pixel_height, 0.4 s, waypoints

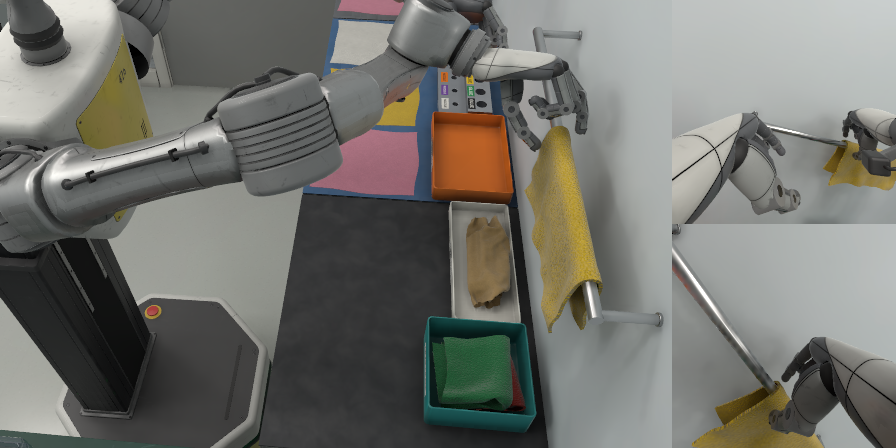R 301 575 644, 43 75 -51, 84 -53 -8, 28, tips 14 20 134, 17 82 135, 6 47 80, -11 44 71. L 229 605 853, 18 52 -84, -97 21 -8, 35, tips 13 -15 134, 16 -86 135, 7 -47 80, -11 -43 71. Base. Camera 1036, 0 77 64, 100 0 0

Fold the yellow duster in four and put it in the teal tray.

R557136453500500500499t500500500i500500500m500500500r501500500 L477060431500500500501t500500500i500500501m500500500r500500500 B500500500
